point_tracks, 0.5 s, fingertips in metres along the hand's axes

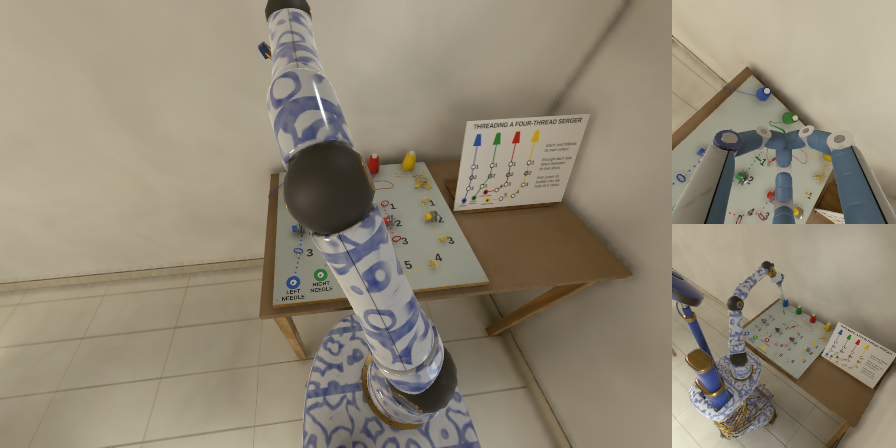R -94 -312 639, -8 6 100, 93 -35 9, 0, tips 0 -5 135, 6 5 135, -7 4 135. Base. Head -7 51. Camera 1429, 0 -62 -78
0: (295.3, 74.1, 0.520)
1: (295.6, 105.9, 0.639)
2: (302.8, 103.5, 0.640)
3 thumb: (0.000, -0.005, 0.135)
4 index: (0.006, 0.005, 0.135)
5 middle: (-0.007, 0.004, 0.135)
base: (0.000, 0.000, 0.000)
head: (-0.115, 0.897)

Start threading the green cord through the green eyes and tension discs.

0: (296.9, 73.1, 0.519)
1: (297.0, 105.2, 0.637)
2: (304.2, 102.8, 0.639)
3 thumb: (0.000, 0.002, 0.130)
4 index: (-0.003, -0.001, 0.129)
5 middle: (0.002, -0.001, 0.129)
